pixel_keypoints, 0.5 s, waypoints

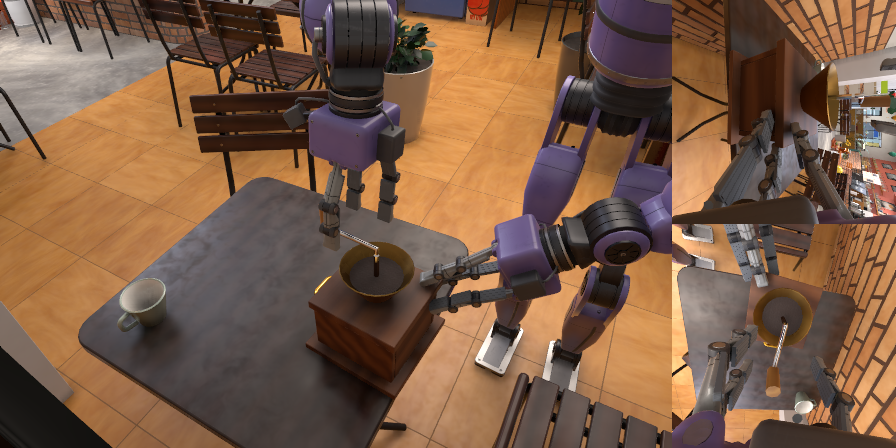R 21 -5 657, -1 81 59, -56 49 -67, 85. L 156 92 726, -81 33 49, -56 -68 -47, 22. Camera 1401, -5 -75 -66

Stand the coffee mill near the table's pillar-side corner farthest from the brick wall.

R558403473556468515523564457 L676554498595580503603597495
